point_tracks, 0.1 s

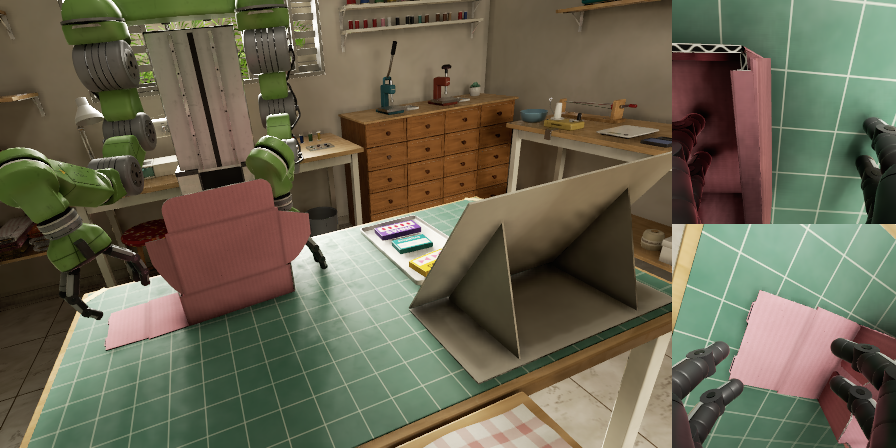R -418 133 728, 30 82 49, 61 -56 56, 84, tips 18 -53 147, 18 47 146, -18 49 147, -18 -45 146. L -103 103 855, 11 91 40, 91 -25 34, 126, tips 19 74 147, 18 -74 146, -18 -74 147, -18 74 147. Base. Camera 453, -9 -91 -41
0: (75.8, 242.9, 0.669)
1: (89.0, 311.7, 0.699)
2: (140.2, 275.5, 0.757)
3: (0.018, -0.053, 0.147)
4: (0.018, 0.047, 0.146)
5: (-0.018, 0.049, 0.147)
6: (-0.018, -0.045, 0.146)
10: (280.3, 220.1, 0.807)
11: (319.0, 259.6, 0.880)
12: (257.2, 278.9, 0.830)
13: (0.019, 0.074, 0.147)
14: (0.018, -0.074, 0.146)
15: (-0.018, -0.074, 0.147)
16: (-0.018, 0.074, 0.147)
base: (0.000, 0.000, 0.000)

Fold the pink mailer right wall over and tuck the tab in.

0: (73.9, 246.8, 0.669)
1: (92.4, 311.5, 0.706)
2: (135.5, 281.7, 0.750)
3: (0.018, -0.045, 0.147)
4: (0.018, 0.035, 0.134)
5: (-0.018, 0.039, 0.140)
6: (-0.018, -0.032, 0.132)
10: (278.2, 227.2, 0.813)
11: (318.0, 263.1, 0.886)
12: (261.7, 285.0, 0.844)
14: (0.018, -0.066, 0.150)
15: (-0.018, -0.066, 0.150)
